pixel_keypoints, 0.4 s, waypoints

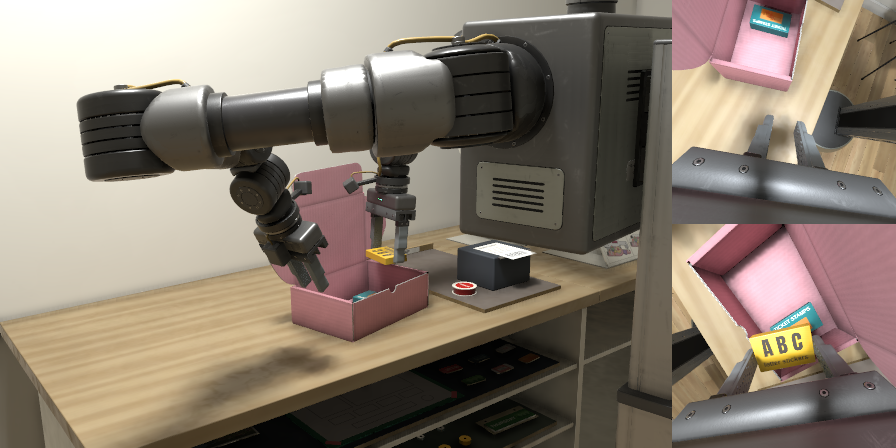R 102 55 1380, -5 98 19, -47 -19 86, 74. L -39 95 1158, 36 75 55, 74 13 -66, 30. Base. Camera 492, -3 -97 -23

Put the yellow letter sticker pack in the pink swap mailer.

R517470459533568465498556450 L447503500 B500500500
